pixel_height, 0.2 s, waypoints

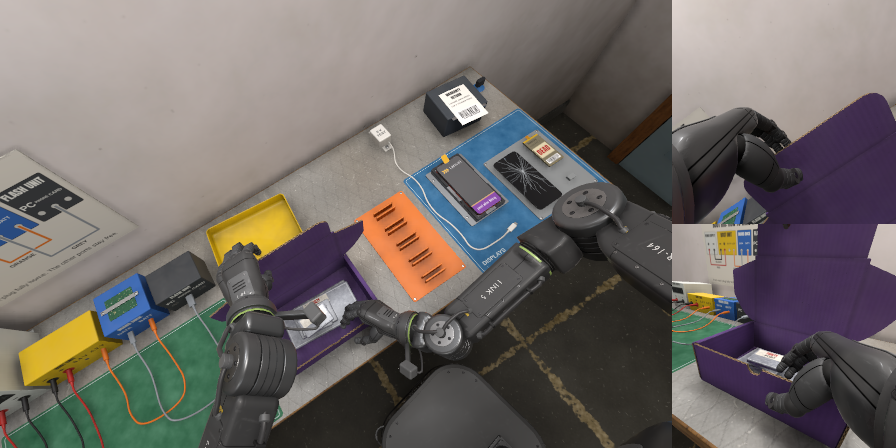R -50 740 85, -60 76 -24, -60 -23 76, 27, tips 12 19 104, 17 59 105, 3 59 105, -11 60 102, -23 61 92. L -186 532 170, -7 89 44, 48 42 -77, 27, tips 13 -20 105, 18 -59 106, 3 -59 105, -10 -60 102, -23 -62 92. Base. Camera 808, -10 91 40, 99 11 0

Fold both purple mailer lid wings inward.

R352331065498500500500t500500500i500499500l500500500 L261264272500500500499t499500500i500500500m500500501l500500500 B500500500
